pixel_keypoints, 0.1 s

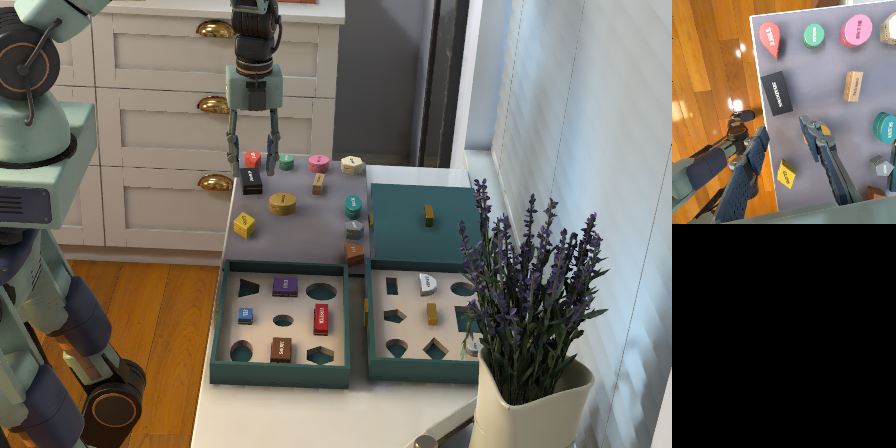R -151 -110 2013, -5 86 51, 98 -4 17, 50. Base. Camera 1015, 5 -86 -51

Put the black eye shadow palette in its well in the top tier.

R416309517395398516434396516
